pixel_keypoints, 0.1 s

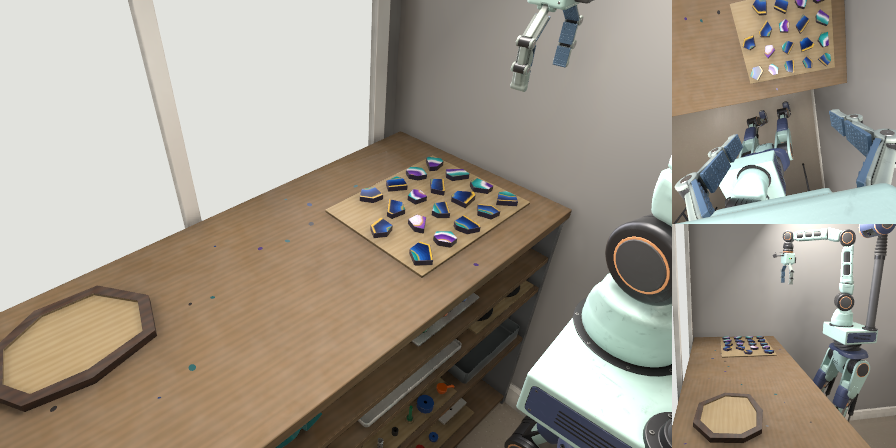R 350 -252 854, 2 80 61, 70 -44 56, 138. Base. Camera 754, -1 -80 -61

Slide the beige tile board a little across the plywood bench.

R719169500679300500722262500 B511471524
